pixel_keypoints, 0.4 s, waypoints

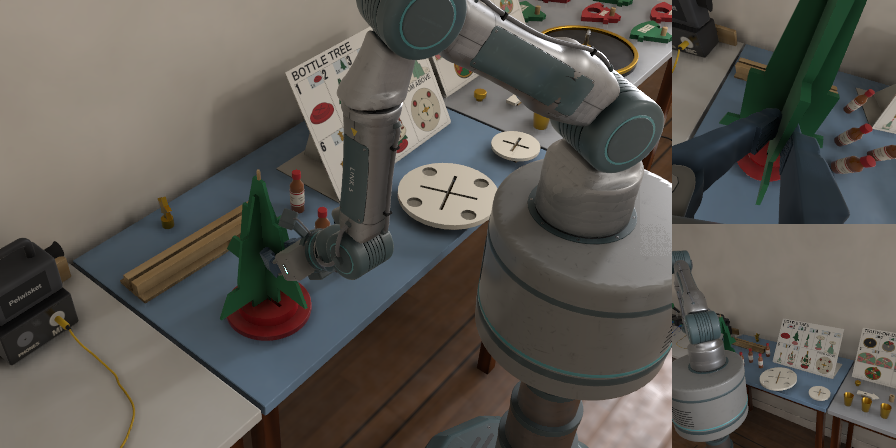R -107 52 1367, -57 7 82, 71 -45 54, 5. Base. Camera 1074, 0 -76 -65

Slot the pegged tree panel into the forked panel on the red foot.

R475542504433551505442543503 B500499500
